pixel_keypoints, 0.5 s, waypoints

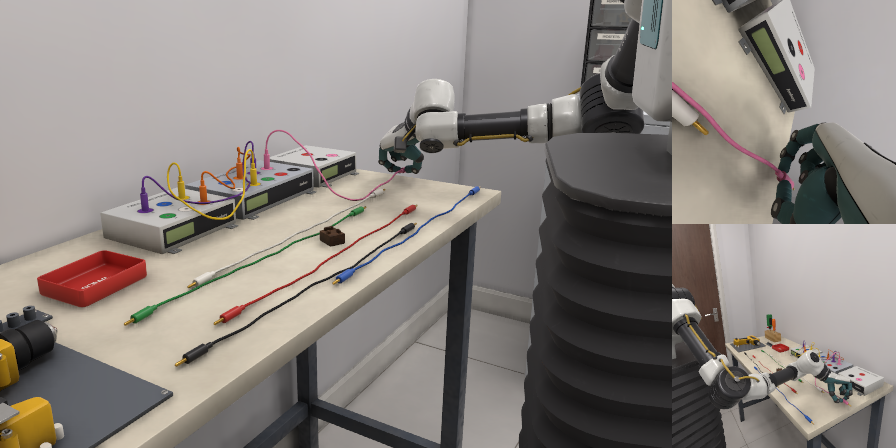R 149 -112 1437, 28 68 67, -77 -26 58, 0, tips 16 36 105, 23 56 108, 6 45 63, -10 43 56, -22 42 51. Base. Camera 390, -1 -94 -33

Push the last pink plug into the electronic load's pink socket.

R549320511552400499546396500t502507497i498492495m500500500r500500500l500500500 B500500500
